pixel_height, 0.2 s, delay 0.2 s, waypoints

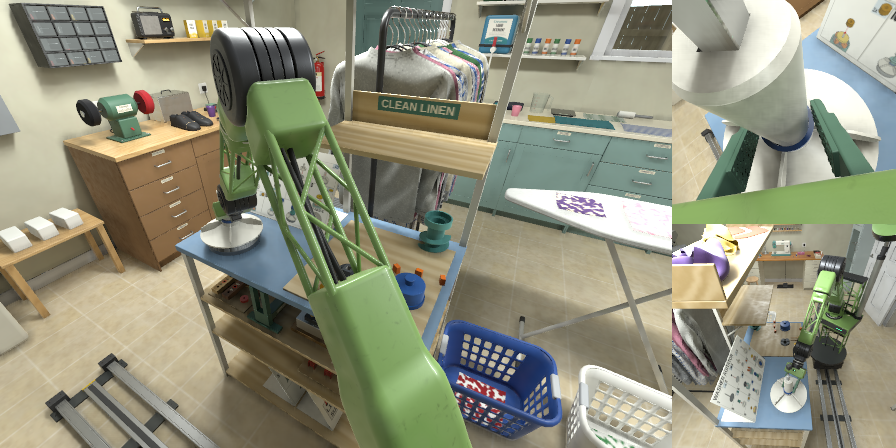R -374 558 914, -41 65 64, 85 0 53, 57. Base. Head -17 33. Camera 667, 0 55 84, 100 0 0

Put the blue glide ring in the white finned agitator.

R228214109500500500513 B500500500
